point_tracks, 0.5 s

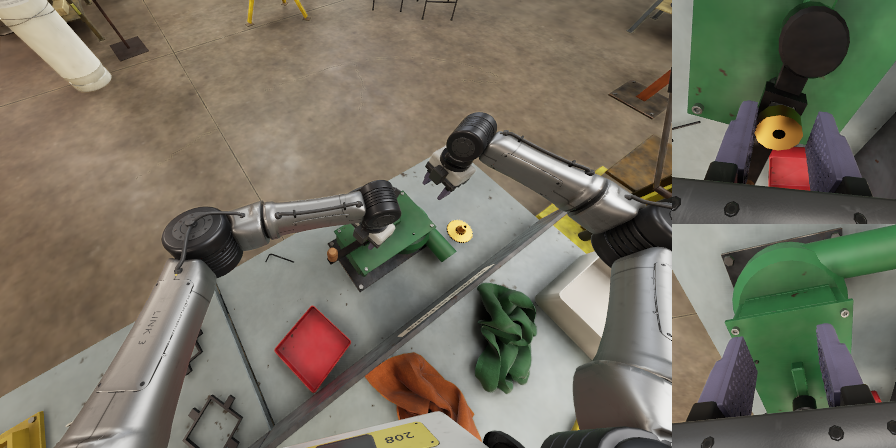R 279 -104 618, 0 43 90, 54 76 -36, 49. L 85 34 604, 0 42 91, 68 67 -31, 40. Base. Camera 754, 0 -43 -90
0: (457.3, 154.5, 0.510)
1: (427.4, 176.7, 0.630)
2: (444.9, 194.1, 0.605)
10: (373.7, 215.4, 0.495)
11: (374.7, 243.4, 0.594)
12: (358.6, 228.1, 0.613)
base: (0.000, 0.000, 0.000)

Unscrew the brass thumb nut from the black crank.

0: (457.7, 155.0, 0.509)
1: (427.8, 177.1, 0.630)
2: (445.3, 194.6, 0.605)
10: (372.7, 213.0, 0.498)
11: (374.0, 241.4, 0.597)
12: (358.1, 226.4, 0.616)
base: (0.000, 0.000, -0.001)
